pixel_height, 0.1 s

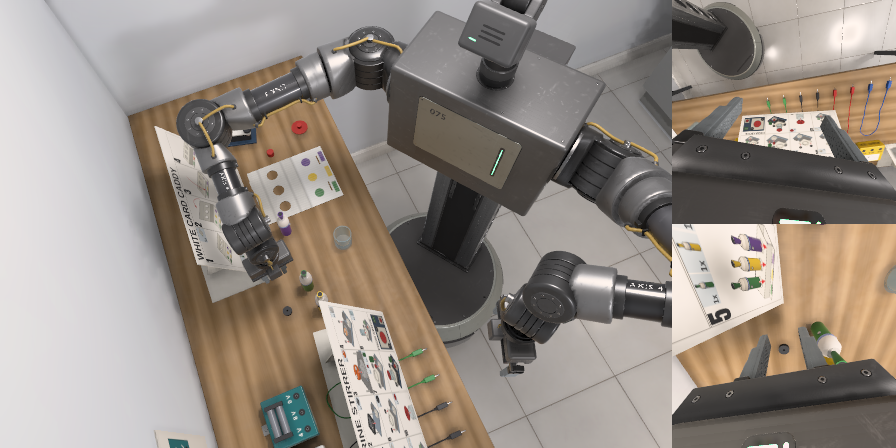R -233 1237 432, 0 100 0, 87 0 50, 40. L 265 1011 205, 0 100 0, -2 0 -100, 110. Base. Camera 1338, -5 91 42, 100 6 0

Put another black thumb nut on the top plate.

R280293083499498501500 L502340327 B500500500
